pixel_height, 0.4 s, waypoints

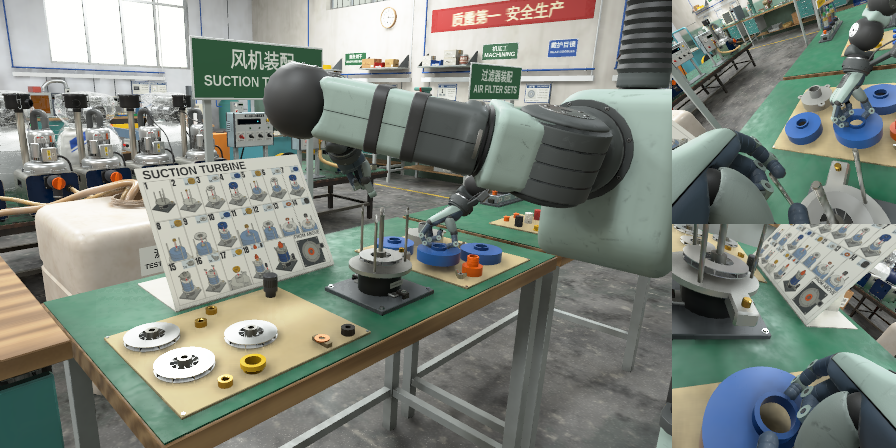R 261 373 1170, -5 91 -42, -99 -1 11, 20, tips 14 16 91, 14 61 91, 5 37 56, -8 34 51. L 79 203 991, 44 90 2, 5 0 -100, 16, tips 14 -19 91, 14 -60 92, 5 -37 61, -8 -34 54. Base. Camera 416, 0 26 97, 100 -1 0

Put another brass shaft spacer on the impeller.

R429223116500498500485t501513496i502488496m500500498r500500498 L337208196500488501501t499500500i499500500m500501501r500500500 B500500500
